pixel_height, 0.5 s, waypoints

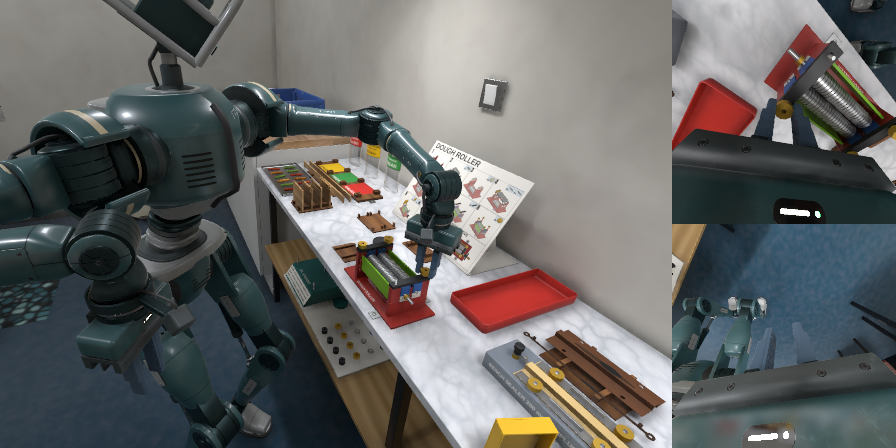R -237 423 332, 1 100 1, -16 1 -99, 25. L 229 480 680, 0 100 0, -78 0 63, 22. Base. Camera 597, 2 48 88, 100 -4 0

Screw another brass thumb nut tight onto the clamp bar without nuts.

R147374174499500499500 L425269117501630499478 B500500500
